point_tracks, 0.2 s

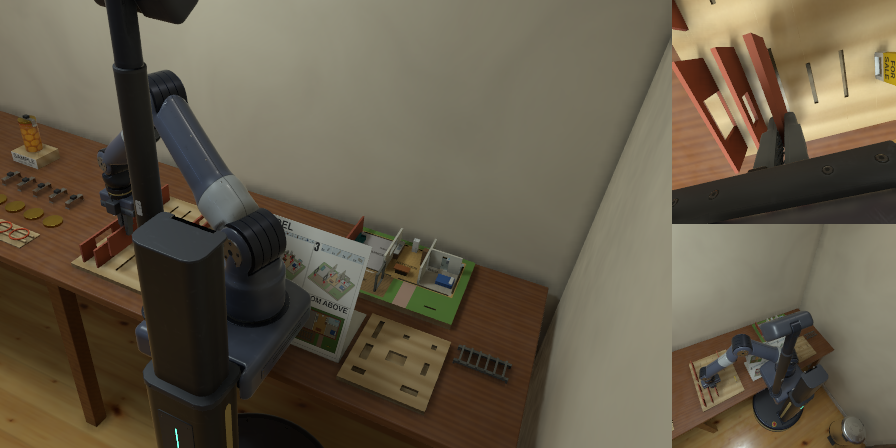R -586 15 1566, -8 81 58, 91 29 -29, 5. Base. Camera 1062, 8 -81 -57
0: (119.9, 192.3, 1.497)
1: (122.5, 227.1, 1.570)
2: (129.7, 229.8, 1.562)
base: (0.000, 0.000, 0.000)

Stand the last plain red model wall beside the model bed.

0: (124.7, 176.4, 1.478)
1: (127.9, 212.7, 1.550)
2: (133.7, 214.9, 1.544)
